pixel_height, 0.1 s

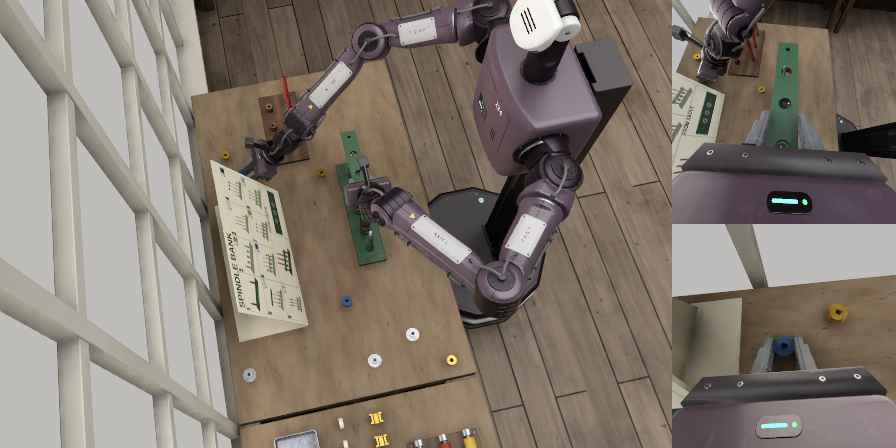R -314 1724 909, -69 71 -15, -21 0 98, 28. L 32 1495 767, -14 73 66, 98 1 20, 40. Base. Camera 1744, -2 92 40, 100 2 0

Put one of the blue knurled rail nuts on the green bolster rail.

R243175020500500500472 L362185227510500501460 B500500500
